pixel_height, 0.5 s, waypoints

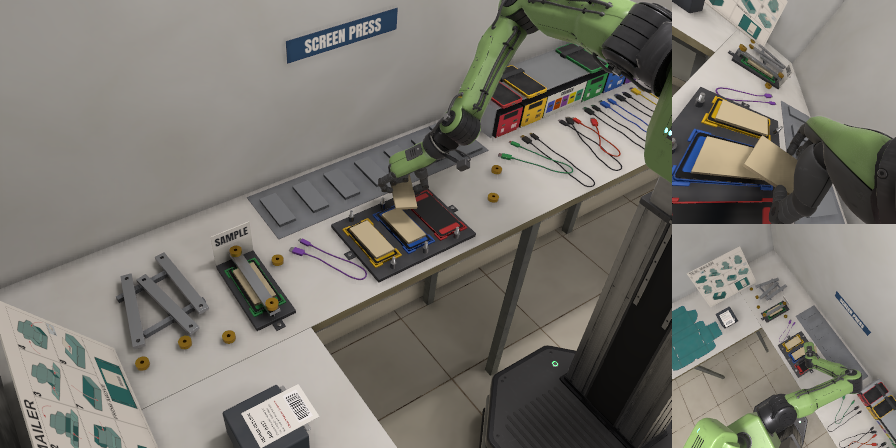R 151 1051 1177, -5 99 13, -99 -4 -10, 30, tips 14 16 109, 16 77 110, 6 45 63, -11 43 56. Base. Camera 1128, 0 70 71, 100 1 0

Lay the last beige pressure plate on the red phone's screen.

R422201054495465483485t500503500i500496499m500500500r500500500 B500500500
